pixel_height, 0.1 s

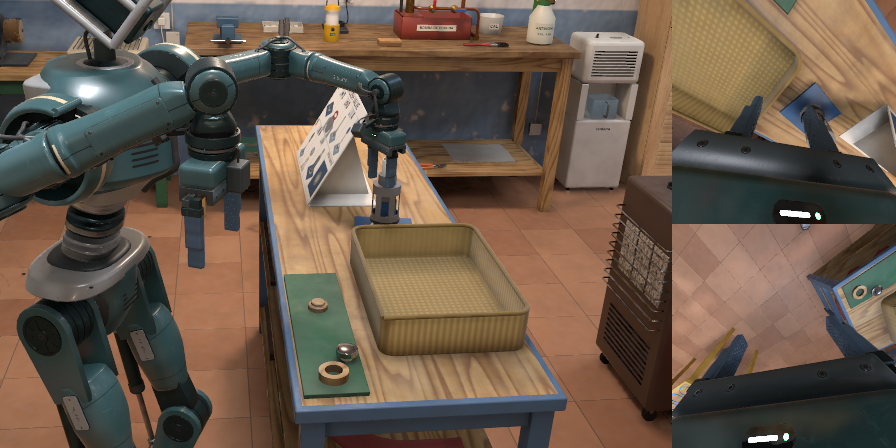R -142 482 1002, 0 100 0, 27 0 96, 110. L 130 684 1778, 1 100 2, -53 -1 85, 58. Base. Camera 899, 2 41 91, 100 -4 0

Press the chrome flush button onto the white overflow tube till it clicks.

L377191202499501500500 B500500500
